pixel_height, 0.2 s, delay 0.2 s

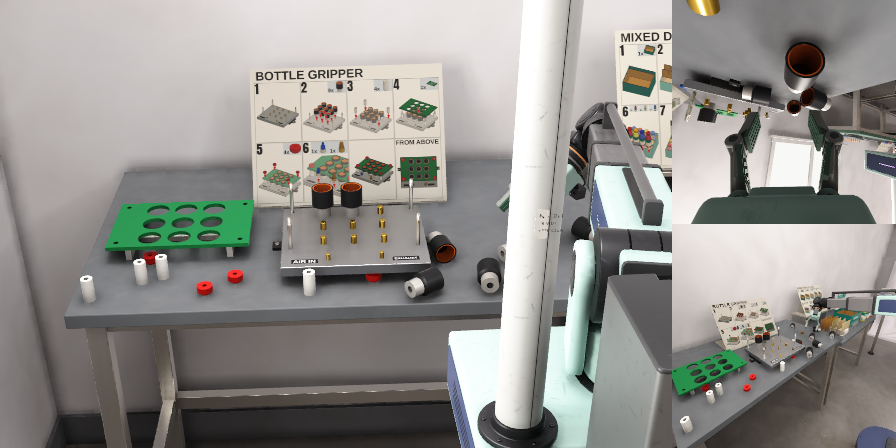R 319 831 1555, -70 66 -27, 49 17 -86, 62. Camera 923, -1 48 88, 100 3 0

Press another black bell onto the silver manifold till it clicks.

R523225070481508494500
